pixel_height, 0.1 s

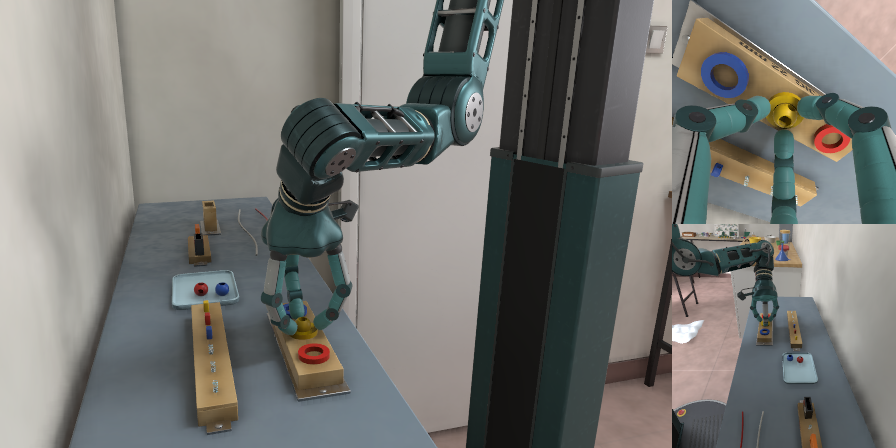R -40 301 619, 0 100 0, 35 0 -94, 28, tips 0 -22 152, 19 11 152, -19 11 153. Camera 347, 0 28 96, 100 -1 0

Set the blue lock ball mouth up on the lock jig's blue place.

R301314047500500500502t500499500i501500500m499500500
